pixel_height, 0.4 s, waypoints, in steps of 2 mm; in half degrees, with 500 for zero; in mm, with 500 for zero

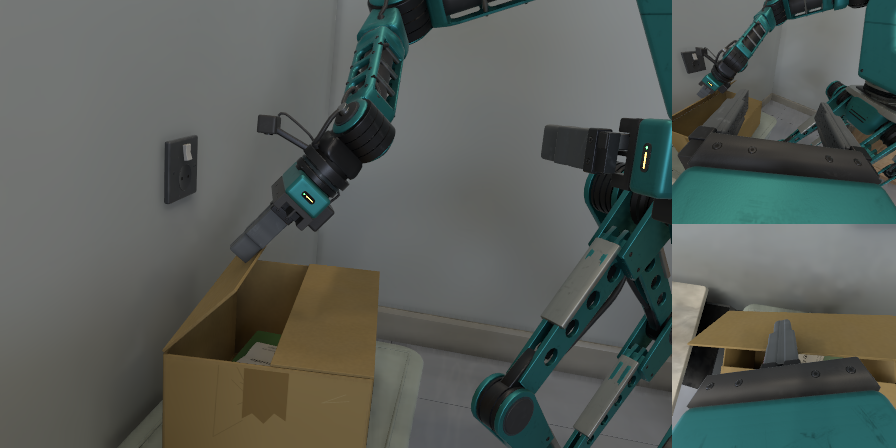R -94 247 724, -65 75 -9, -12 1 99, 0. L 236 55 502, -16 7 99, 99 -2 16, 94. Camera 811, 2 27 96, 100 -9 0

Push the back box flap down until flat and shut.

R265289255500500505501 L612145378
